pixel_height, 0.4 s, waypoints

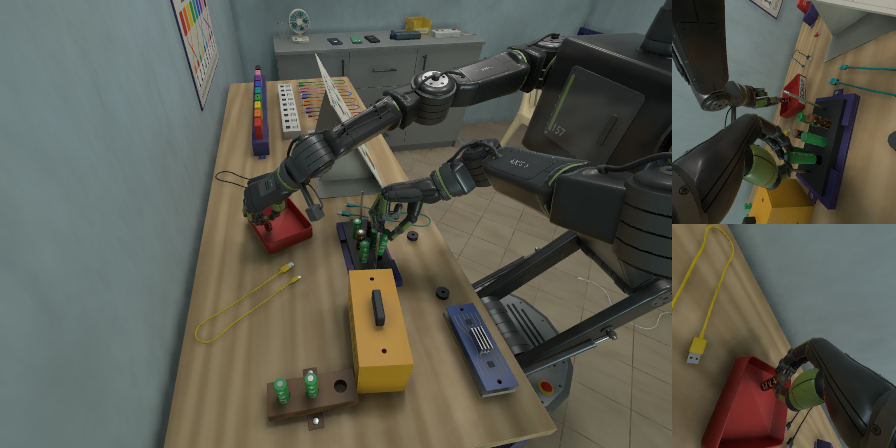R -162 497 578, -11 90 42, -96 1 -27, 10, tips 16 36 123, 24 61 125, 6 59 124, -10 43 56, -22 42 50. L 101 460 491, -34 90 -28, 87 17 -47, 8, tips 10 -33 123, 24 -57 125, 6 -56 124, -10 -43 56, -22 -42 51. Base. Camera 566, 0 67 74, 100 0 0

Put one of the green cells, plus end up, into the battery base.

R266217067500500500490t503517494i498488496m499494497r500500500l501500500 L385230107500500500492t505485496i496513494m500505498r500500500l501500500 B500500500
